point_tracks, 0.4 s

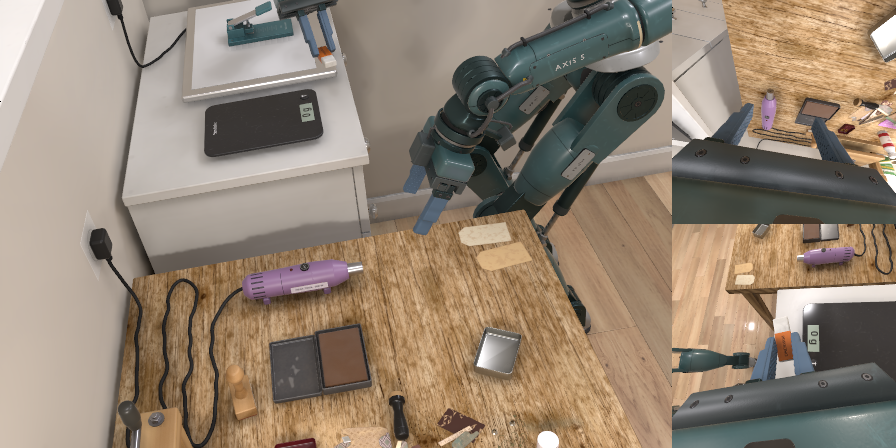R -25 -321 1330, 31 95 2, -93 31 -18, 21. L 119 -28 1069, -33 72 61, 9 67 -74, 82. Camera 1628, -12 -74 -66
0: (301.0, -16.6, 1.327)
1: (331.9, 43.6, 1.333)
2: (311.0, 49.6, 1.326)
10: (451.1, 139.4, 0.996)
11: (422.4, 227.6, 1.032)
12: (410.6, 182.3, 1.107)

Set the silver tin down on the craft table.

0: (300.9, -16.7, 1.327)
1: (326.5, 45.1, 1.332)
2: (316.2, 48.0, 1.328)
10: (484.7, 197.3, 0.980)
11: (480.8, 291.6, 1.002)
12: (433.6, 251.5, 1.070)
